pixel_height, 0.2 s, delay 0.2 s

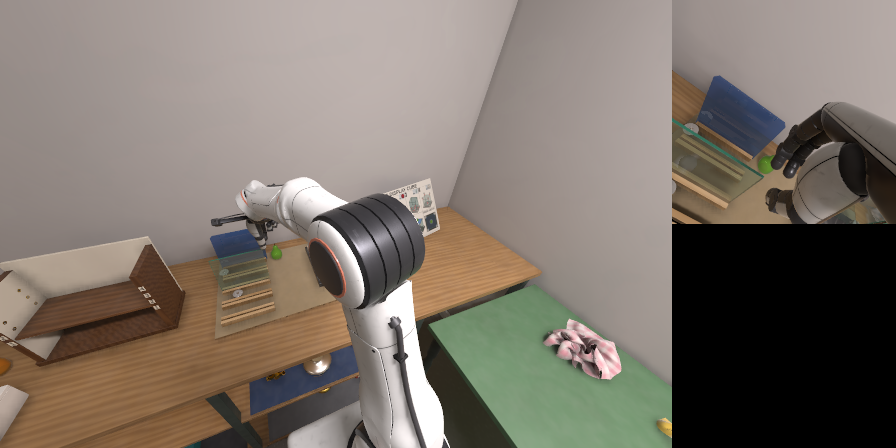R -272 536 633, -2 100 6, -34 -7 94, 24, tips 21 43 177, 34 89 178, 9 89 178, -14 57 94, -31 56 84. Base. Camera 791, 0 59 81, 100 0 0

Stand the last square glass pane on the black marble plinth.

R238248227500499501500t500500500i500500500m500500500r500500500l501500500 B500500500
